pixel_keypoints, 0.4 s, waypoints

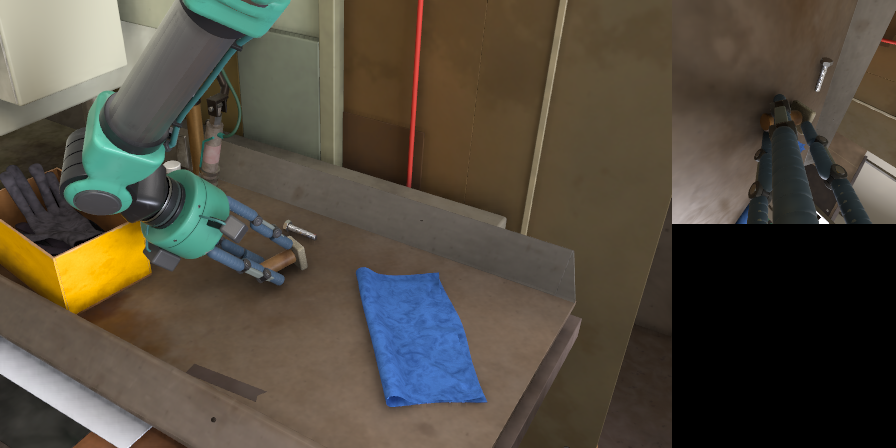R -93 51 1003, 58 37 73, -22 -78 58, 47. Camera 610, 0 -84 -54

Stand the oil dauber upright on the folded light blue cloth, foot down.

R377505500436563512434541489
